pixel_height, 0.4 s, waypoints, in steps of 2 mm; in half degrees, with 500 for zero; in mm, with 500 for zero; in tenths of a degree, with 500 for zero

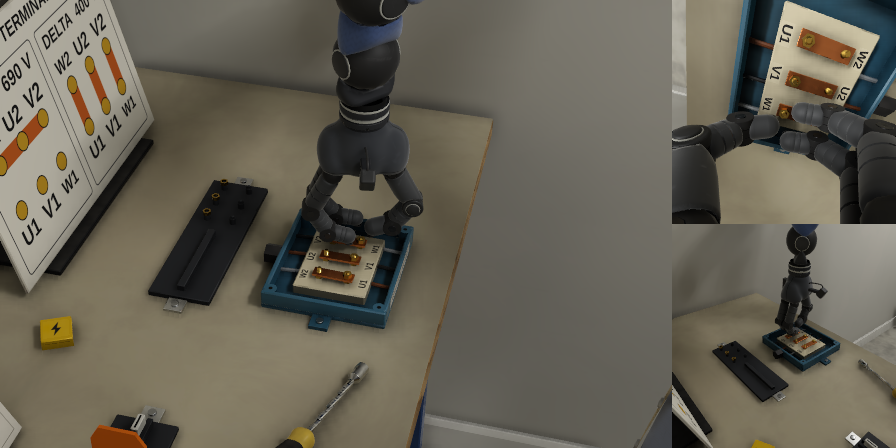R 47 880 1144, 1 100 4, -100 1 2, 6, tips 0 -16 159, 15 17 162, -15 7 157. Base. Camera 1718, 1 60 80, 100 -2 0

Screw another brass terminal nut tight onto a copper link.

R355233419500409500501t500501500i500498499m500506503 B500500500
